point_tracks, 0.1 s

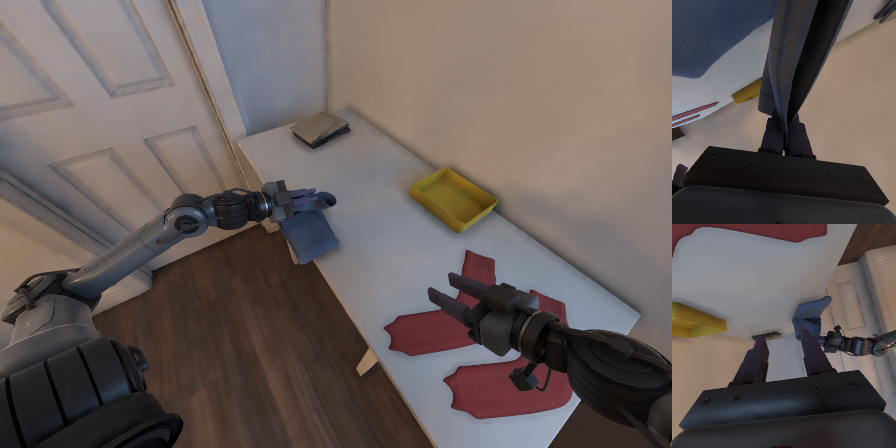R 207 122 422, -44 -19 88, -84 42 -33, 46. L -68 -78 614, 81 -24 54, -27 -96 -1, 10. Base. Head 40 52. Camera 579, 0 -62 -79
0: (518.6, 325.4, 0.317)
1: (456.3, 278.8, 0.433)
2: (432.4, 297.0, 0.411)
10: (267.5, 202.8, 0.549)
11: (308.5, 189.4, 0.614)
12: (311.5, 200.0, 0.614)
base: (0.000, 0.000, 0.000)
head: (0.699, 0.907)

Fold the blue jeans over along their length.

0: (518.8, 325.3, 0.316)
1: (456.5, 278.6, 0.433)
2: (432.5, 296.9, 0.411)
10: (272.5, 210.8, 0.546)
11: (313.6, 198.9, 0.613)
12: (315.2, 208.3, 0.615)
head: (0.697, 0.908)
